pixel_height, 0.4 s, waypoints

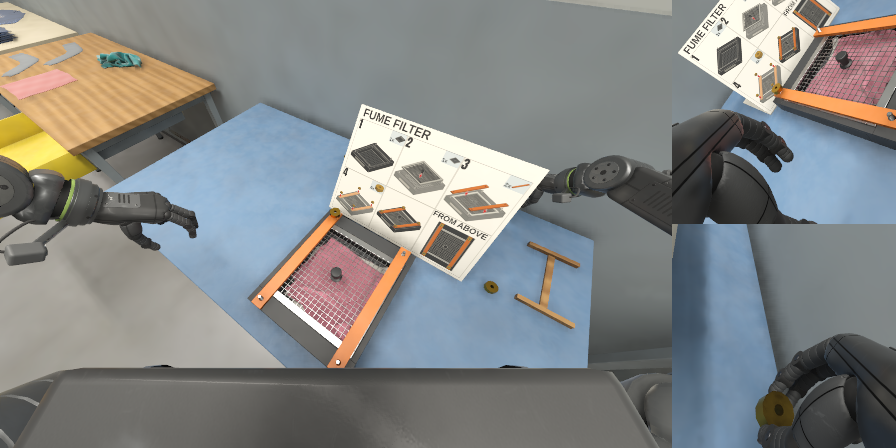R 494 472 407, 0 100 0, -27 0 96, 21, tips 12 23 104, 21 57 105, 5 56 105, -8 36 47, -18 35 42. L -300 353 215, 0 100 0, -86 0 -50, 49, tips 13 -8 105, 20 -70 105, 5 -70 105, -8 -34 55, -18 -33 50. Base. Head 0 55. Camera 556, 0 82 57, 100 0 0

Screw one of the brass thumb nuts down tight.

R527214094500479500485t502520493i498487496m500491497r500500500l500499501 L187224195500492500491t500496500i500504501m500505500r500500500l500500500 B500500500
